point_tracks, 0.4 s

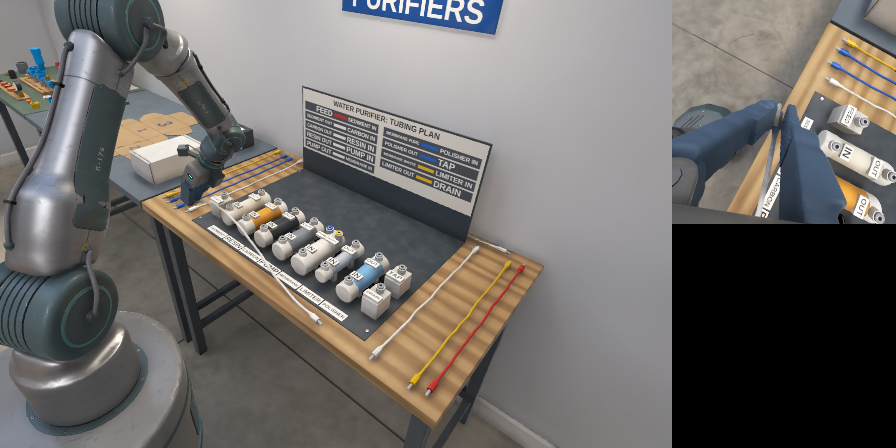R -388 -69 1084, -53 58 62, 45 -43 78, 11. Base. Camera 727, 4 -82 -57
0: (206.0, 168.2, 1.009)
1: (187.4, 199.7, 1.072)
2: (195.7, 195.3, 1.096)
base: (0.000, 0.000, 0.000)

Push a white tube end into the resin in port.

0: (219.5, 148.2, 1.016)
1: (215.3, 190.2, 1.074)
2: (220.4, 187.6, 1.090)
